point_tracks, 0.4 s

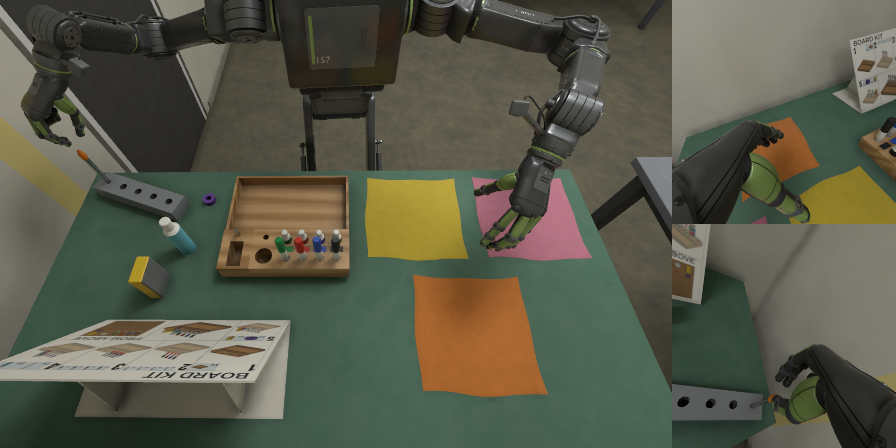R -611 -204 766, -2 53 85, -67 62 -40, 18, tips 15 30 124, 23 64 125, 7 64 126, -10 40 66, -22 39 60. L 289 -15 650, -44 43 79, 8 -85 51, 96, tips 15 12 123, 21 -106 124, 4 -106 125, -13 -107 122, -28 -104 102. Base. Camera 760, -2 -51 -86
0: (30.9, 89.5, 0.664)
1: (78.5, 130.5, 0.774)
2: (62.0, 139.0, 0.758)
3: (0.015, 0.030, 0.124)
4: (0.023, 0.064, 0.125)
5: (0.007, 0.064, 0.126)
6: (-0.010, 0.040, 0.066)
7: (-0.022, 0.039, 0.060)
10: (539.3, 182.7, 0.555)
11: (478.5, 191.3, 0.679)
12: (487.4, 241.3, 0.620)
13: (0.015, 0.012, 0.123)
14: (0.021, -0.106, 0.124)
15: (0.004, -0.106, 0.125)
16: (-0.013, -0.107, 0.122)
17: (-0.028, -0.104, 0.102)
base: (0.000, 0.000, 0.000)

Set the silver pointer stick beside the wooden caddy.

0: (30.5, 97.4, 0.690)
1: (76.1, 136.0, 0.800)
2: (60.2, 144.4, 0.784)
7: (-0.021, 0.039, 0.059)
10: (539.5, 182.8, 0.555)
11: (478.6, 191.3, 0.679)
12: (487.6, 241.3, 0.620)
